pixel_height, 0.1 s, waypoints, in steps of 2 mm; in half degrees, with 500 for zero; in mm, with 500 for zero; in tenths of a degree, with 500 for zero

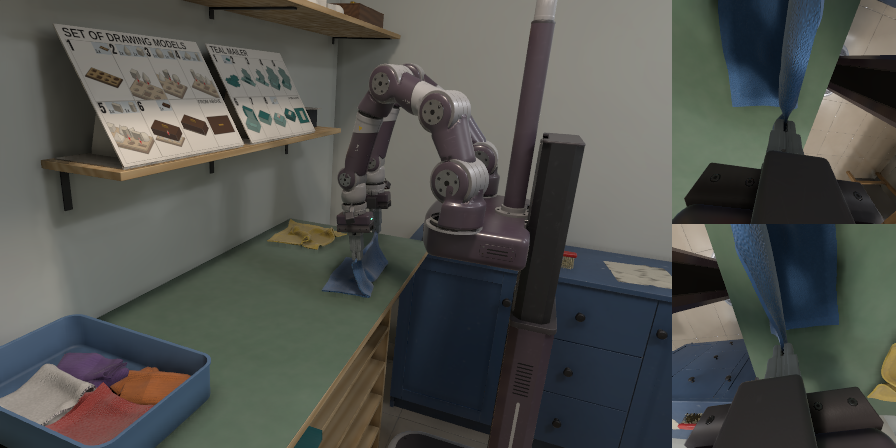R 158 473 1505, 12 99 -5, -93 13 35, 3. L 85 480 1271, 12 99 -5, 93 -13 -35, 4. Base. Camera 1463, 1 29 96, 100 -5 0

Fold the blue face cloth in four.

R370230490499498495497 L351257485499498495498 B500499500
